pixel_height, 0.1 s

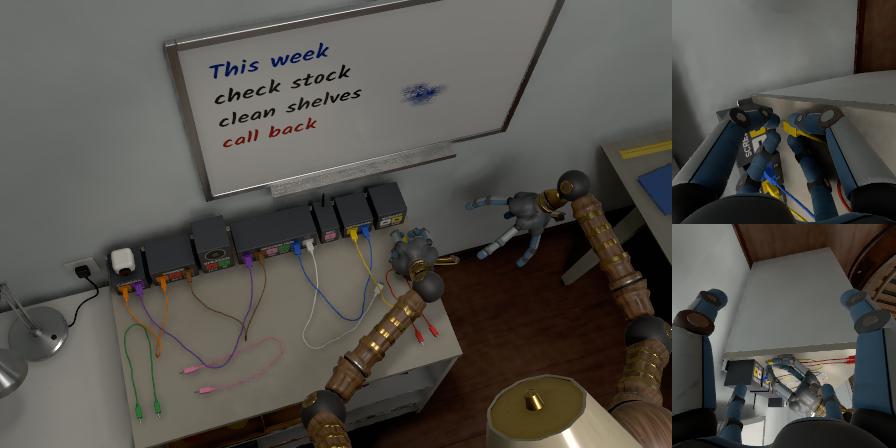R 532 1660 870, -50 86 -6, -52 -36 -77, 195, tips 0 -110 179, 109 0 179, 0 109 179, -109 0 179. L 280 1728 878, -8 61 78, 75 56 -36, 23, tips 0 22 178, 21 0 177, 0 -21 178, -23 -3 178. Base. Camera 1755, 4 88 47, 100 -4 0

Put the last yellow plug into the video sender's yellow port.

R495233094t500500500m500500500r500500500 L405239026500500500480t500491495i488500494m500511494r512504493 B500500500
